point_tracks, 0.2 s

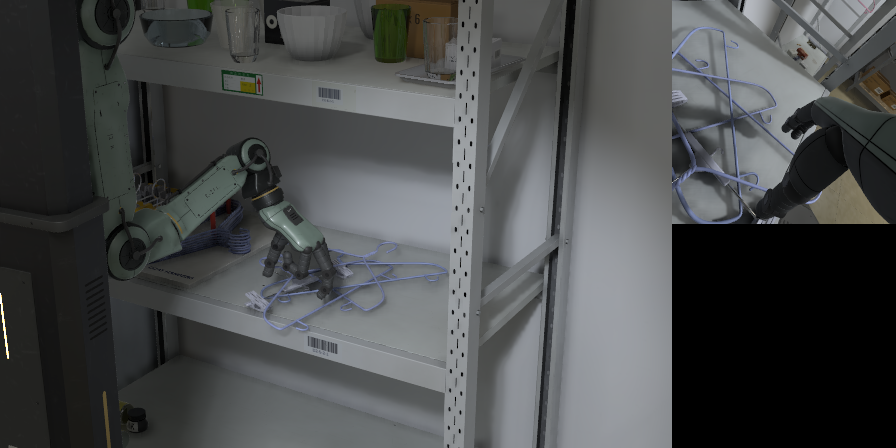R -79 109 2114, -12 90 42, 89 28 -36, 107, tips 19 -7 149, 31 119 150, 8 120 150, -13 48 79. Base. Camera 901, -1 -94 -35
0: (301.5, 223.6, 2.063)
1: (267.6, 268.3, 2.137)
2: (323.7, 287.7, 2.091)
3: (0.019, -0.007, 0.149)
4: (0.031, 0.119, 0.150)
5: (0.008, 0.120, 0.150)
6: (-0.013, 0.048, 0.079)
base: (0.000, 0.000, 0.000)

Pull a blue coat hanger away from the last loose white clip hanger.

0: (302.6, 235.6, 2.062)
1: (269.7, 280.1, 2.137)
2: (323.6, 300.8, 2.083)
5: (0.008, 0.119, 0.150)
